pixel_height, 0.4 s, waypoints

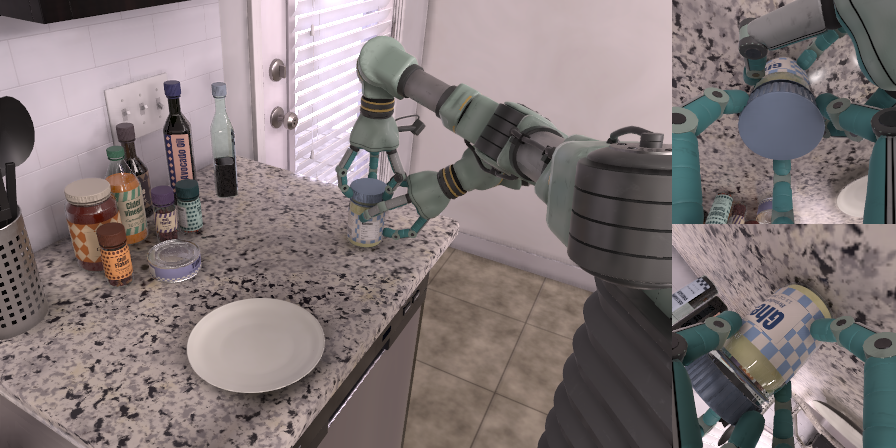R 102 532 936, -76 61 24, 4 40 -92, 71, tips 0 -48 146, 30 17 145, -42 23 146. L 82 472 941, -1 100 0, 79 1 -61, 64, tips 0 37 145, 36 -20 146, -35 -23 146. Camera 590, 2 51 86, 100 -3 0

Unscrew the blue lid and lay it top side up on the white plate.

R377217056500501502526t500491500i519511501m491506500 L369186121499487499485t500472490i464521484m535523484
